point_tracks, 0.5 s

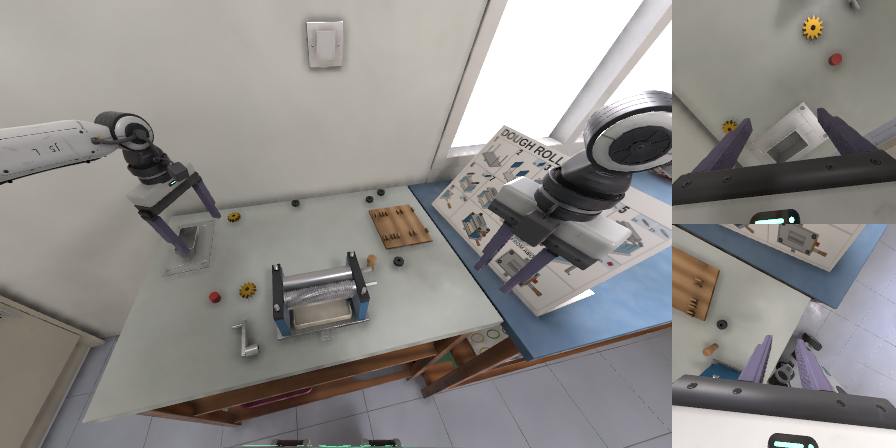R 287 90 403, 0 69 72, 50 63 -60, 40. L -351 16 579, 7 69 72, -28 71 -65, 112. Base. Head 0 46. Camera 529, 0 -70 -72
0: (538.0, 228.1, 0.316)
1: (479.6, 260.8, 0.421)
2: (510.6, 286.4, 0.385)
10: (171.5, 192.6, 0.493)
11: (180.7, 249.1, 0.537)
12: (215.1, 211.8, 0.622)
base: (0.000, 0.000, 0.000)
head: (-0.001, 0.800)

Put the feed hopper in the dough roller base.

0: (537.9, 228.1, 0.317)
1: (479.6, 260.9, 0.422)
2: (510.6, 286.4, 0.385)
10: (153.0, 193.1, 0.532)
11: (173.2, 245.7, 0.574)
12: (183.3, 211.7, 0.663)
head: (-0.003, 0.800)
